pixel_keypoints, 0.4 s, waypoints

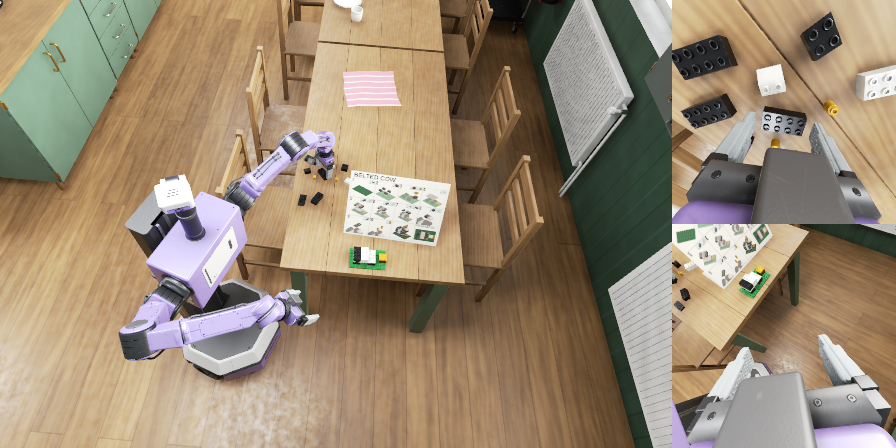R -101 268 1421, 48 10 87, 61 68 -41, 94. L -58 -263 2133, -4 55 84, 55 71 -44, 78. Base. Camera 2431, 4 -55 -84

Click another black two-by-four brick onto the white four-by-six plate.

R447625500 L488398508493432508482413507 B500500500
